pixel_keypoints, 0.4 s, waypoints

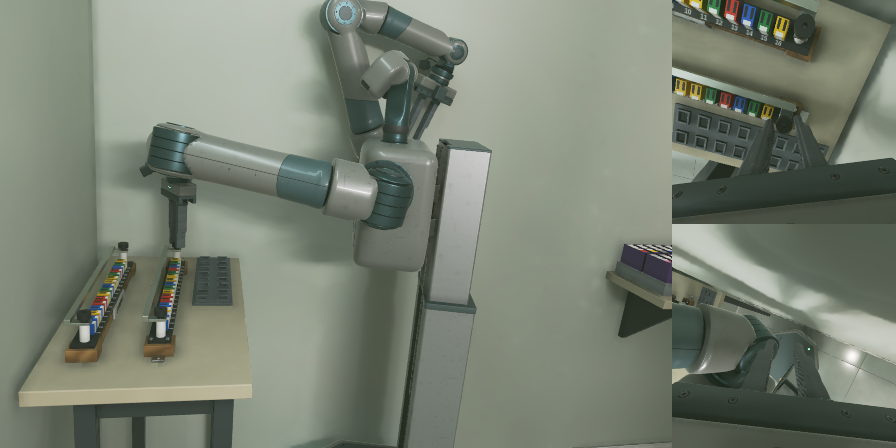R 226 -268 1630, -40 86 31, 84 22 50, 30. L -431 47 1483, -9 96 25, -61 -25 75, 32. Base. Camera 545, 9 -96 -25

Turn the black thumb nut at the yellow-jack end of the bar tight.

R593309500 L342460500338522495344527505 B500500500
